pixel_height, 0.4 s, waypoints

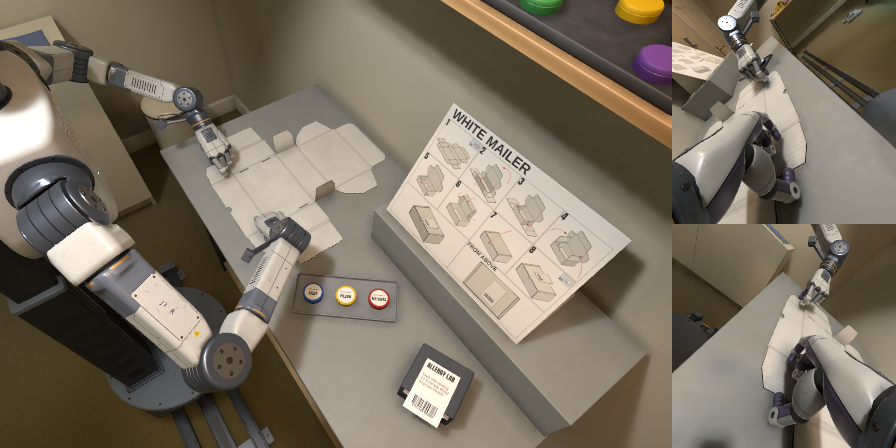R -182 997 628, -7 99 12, -53 -14 84, 30, tips 16 15 107, 16 78 108, 6 43 75, -10 41 66, -22 40 59. L -357 997 884, 8 99 -11, -59 13 80, 30, tips 16 -16 107, 16 -78 108, 6 -44 74, -10 -40 66, -22 -39 59. Base. Camera 997, 0 82 57, 100 0 0

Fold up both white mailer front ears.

R267238008504500503498t500502499i500500500m500499499r500500500l500500500 L218168009496500498499t499499500i500500500m500500500l501500499 B500500500
